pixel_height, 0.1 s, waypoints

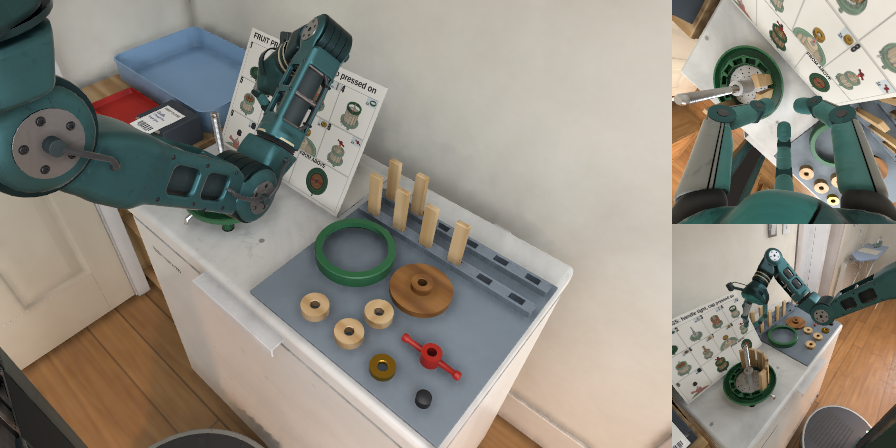R -105 553 848, -14 95 28, 86 25 -44, 28, tips 0 -22 152, 19 11 153, -19 11 153. Base. Camera 789, 1 71 71, 100 -1 0

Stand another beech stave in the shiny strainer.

R335139206490516492500t500500500i500500500m500500500 B500500501
